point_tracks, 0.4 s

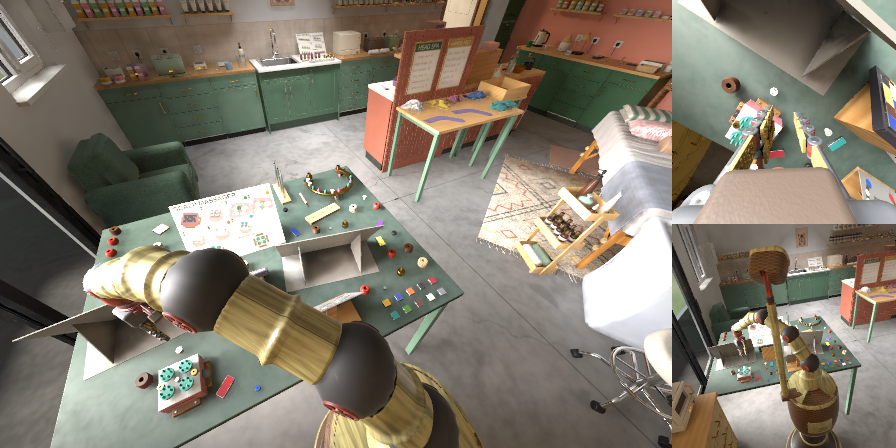R -521 321 760, -1 70 72, 44 -64 63, 32. Base. Camera 949, 1 -70 -72
0: (145.4, 309.2, 0.674)
1: (159.1, 334.3, 0.744)
2: (173.8, 319.0, 0.777)
base: (0.000, 0.000, 0.000)

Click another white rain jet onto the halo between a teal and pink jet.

0: (144.3, 325.1, 0.712)
1: (158.5, 348.3, 0.780)
2: (170.1, 331.9, 0.816)
